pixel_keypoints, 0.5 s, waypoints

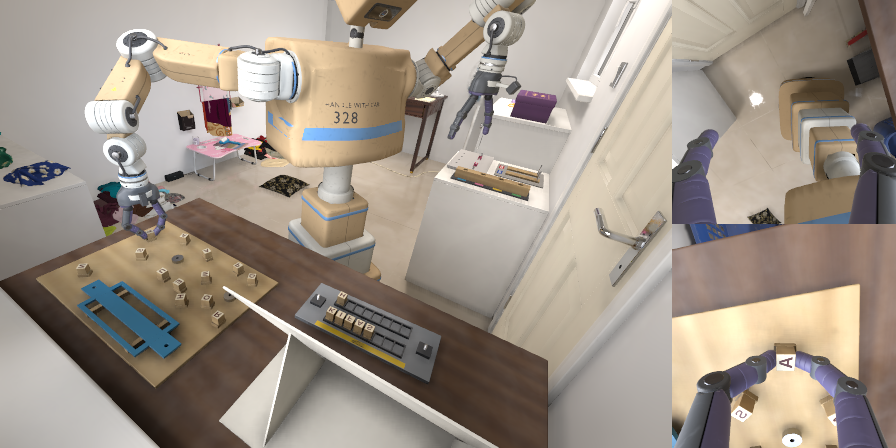R -508 23 839, -10 84 54, 69 -33 64, 11, tips 0 -13 145, 0 15 146. L 362 -249 832, -10 84 54, -84 22 -50, 126, tips 0 75 146, 0 -74 147. Base. Camera 1292, 10 -84 -54

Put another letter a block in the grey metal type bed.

R302441480308503485317499477t500528483i500458471 L648290500615364500648358500 B500500500
